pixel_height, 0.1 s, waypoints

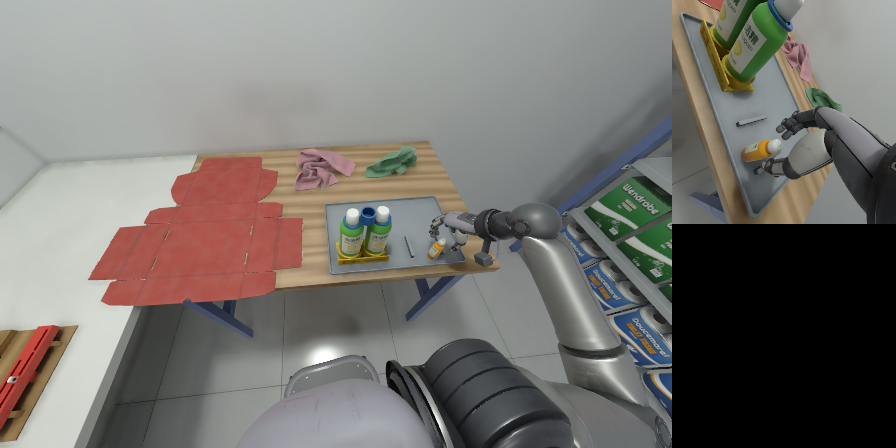R 270 482 300, 0 100 0, -53 0 85, 39, tips 13 14 104, 20 65 105, 6 65 106, -8 34 55. Base. Camera 573, 0 81 59, 100 0 0

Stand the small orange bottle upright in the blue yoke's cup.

R438246059500500499490t500505500i499495500m500493500r500500500 B500500500
